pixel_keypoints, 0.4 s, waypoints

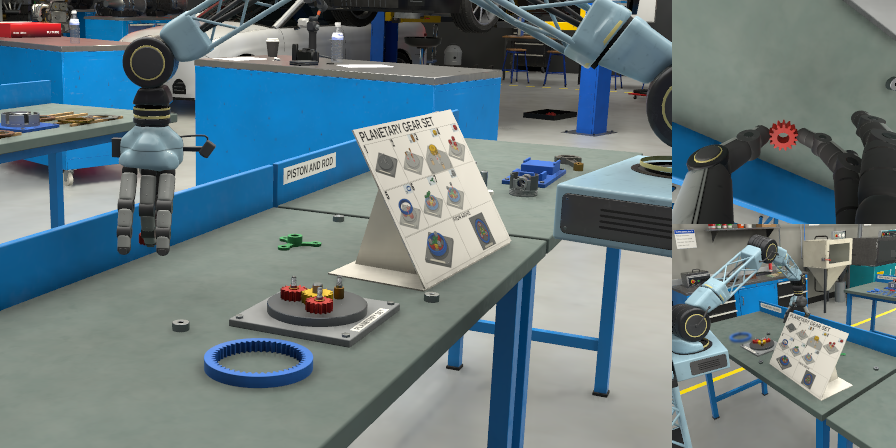R -304 9 1662, -3 97 23, 2 23 -97, 34, tips 0 -31 176, 30 96 176, 0 27 178, -30 97 175. Camera 1351, 3 -97 -22

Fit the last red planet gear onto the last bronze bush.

R369406483368511478370519487t500511497i500499501m500482495r500497502
